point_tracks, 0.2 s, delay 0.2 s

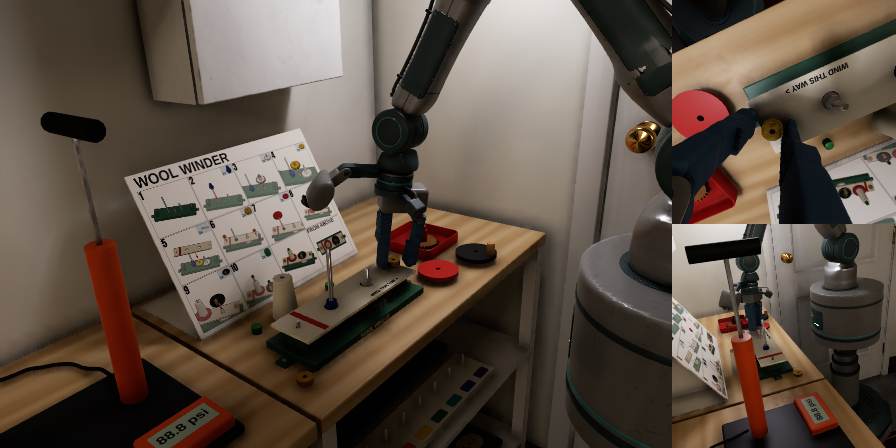R 94 68 1042, -7 93 36, -98 0 -18, 34. Base. Camera 517, -6 -93 -37
0: (391.6, 199.0, 0.998)
1: (398.9, 259.4, 1.046)
2: (371.0, 259.7, 1.037)
base: (0.000, 0.000, 0.000)

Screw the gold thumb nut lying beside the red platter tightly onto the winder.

0: (391.6, 198.5, 0.999)
1: (394.6, 257.3, 1.055)
2: (384.3, 266.1, 1.008)
